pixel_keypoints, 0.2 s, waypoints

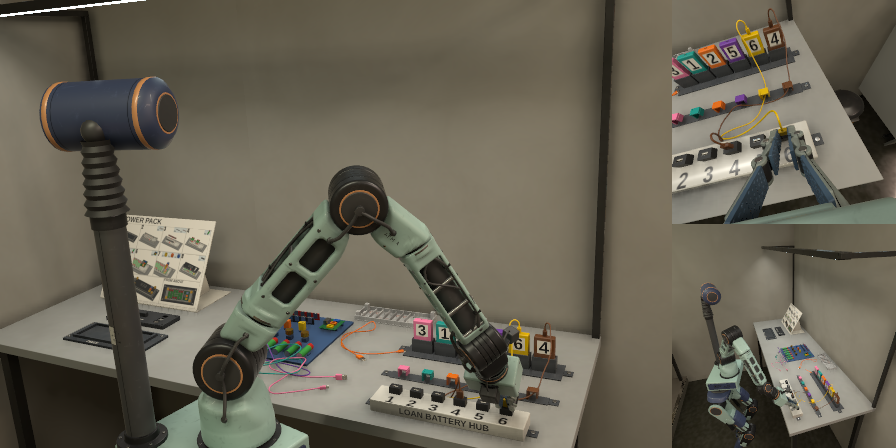R 349 365 1374, 34 55 77, 89 7 -45, 14. Base. Camera 1644, -6 -96 -26

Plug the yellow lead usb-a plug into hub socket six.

R658731501662763498671766503 B500500500
